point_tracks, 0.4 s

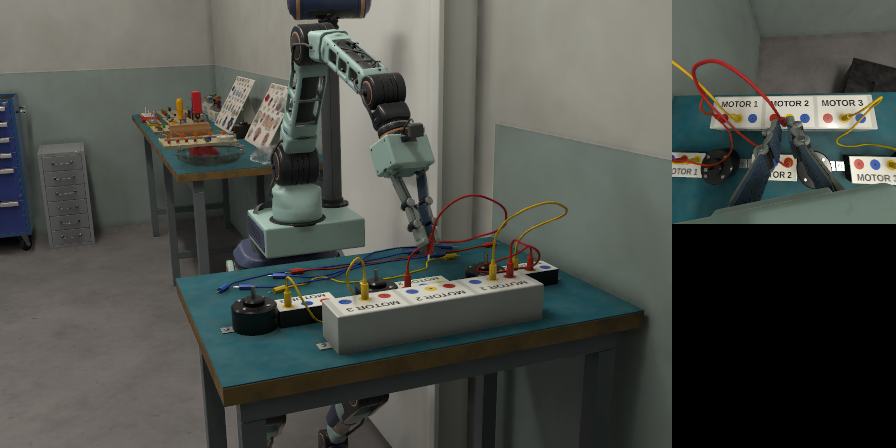R 158 18 1279, 25 94 -22, -84 10 -54, 12. Base. Camera 1333, -2 -96 -26
0: (405.9, 170.3, 1.306)
1: (431.4, 232.3, 1.288)
2: (417.7, 234.2, 1.271)
base: (0.000, 0.000, 0.000)

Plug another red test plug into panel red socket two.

0: (418.0, 193.0, 1.319)
1: (446.4, 252.0, 1.286)
2: (437.4, 253.9, 1.277)
